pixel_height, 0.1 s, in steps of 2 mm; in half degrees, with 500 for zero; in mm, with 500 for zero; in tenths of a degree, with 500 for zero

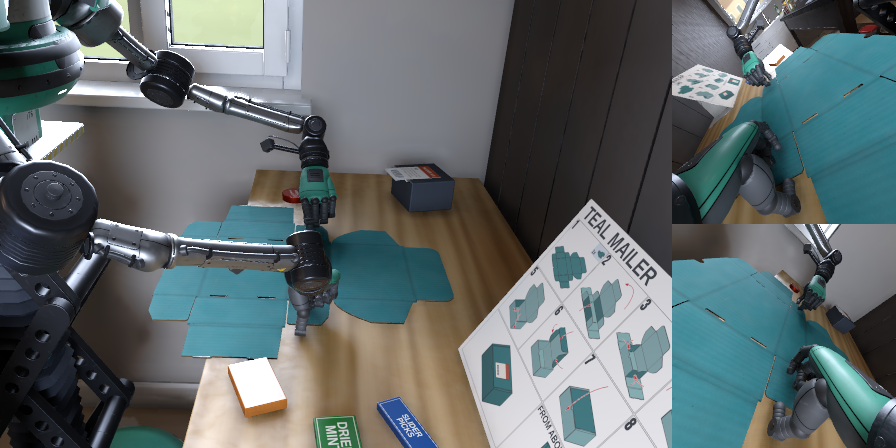R -24 580 852, 1 99 12, 6 -12 99, 28, tips 16 17 107, 16 77 108, 6 44 74, -10 40 66, -22 39 60. L -28 579 1176, 2 99 -12, -10 12 99, 28, tips 17 -17 107, 16 -77 108, 6 -44 74, -10 -40 66, -22 -39 60. Base. Camera 1419, 2 43 90, 100 -5 0

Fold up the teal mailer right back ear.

R303317419500500500501t499500500i500500500m500500500r500500500l500500500 L308231420500500500499t500500500i500500500m500500500r500500500l500500500 B500500500
